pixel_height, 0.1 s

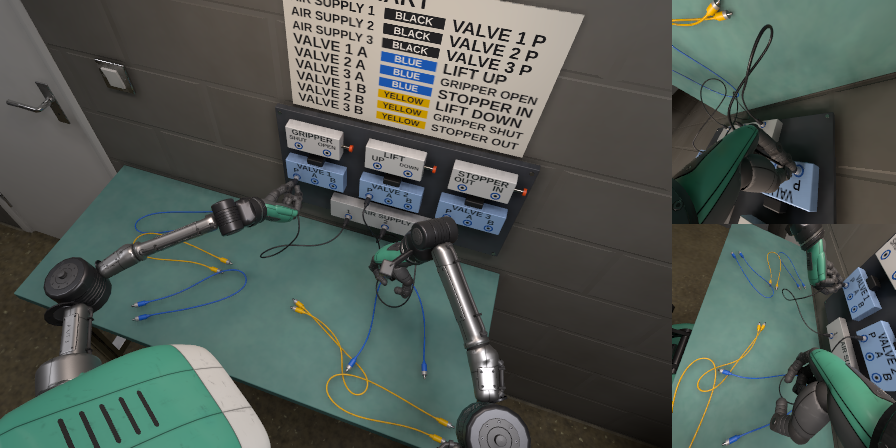R 113 881 479, 13 95 -30, -64 31 70, 12, tips 17 28 106, 17 67 108, 6 43 74, -10 40 66, -21 39 59. L -118 872 758, 34 0 94, -55 -81 21, 0, tips 13 -44 124, 24 -48 125, 7 -61 126, -10 -43 56, -22 -42 51. Base. Camera 1104, -1 80 59, 100 1 0

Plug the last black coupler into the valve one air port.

R391288222500500500500i500500500m500500500r500500500l500500500 L288184233500499500500t503489496i499504498m499509497r500501500l501501500 B500500500
